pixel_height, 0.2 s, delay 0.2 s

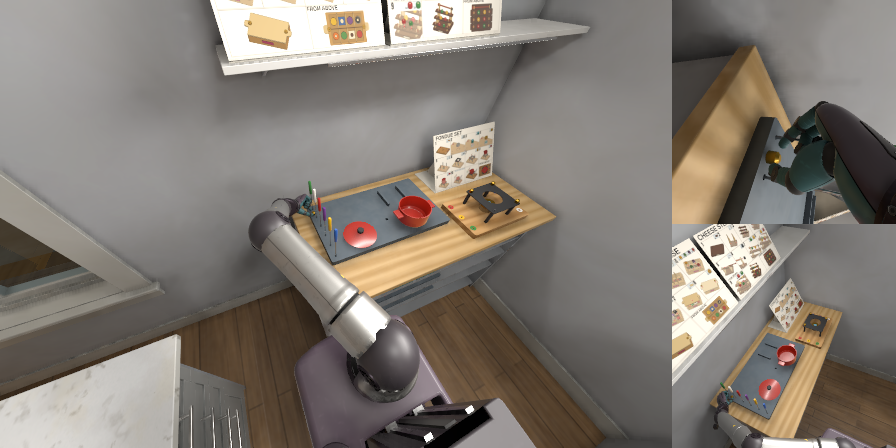R -122 782 756, 62 76 18, -25 -2 97, 12, tips 15 28 124, 15 65 125, 6 44 74, -10 40 66, -22 39 59. Base. Camera 832, 0 76 65, 100 0 0

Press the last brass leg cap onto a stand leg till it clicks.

R311212041t500500500i500500500m500500500r500500499l500500500 B500500500
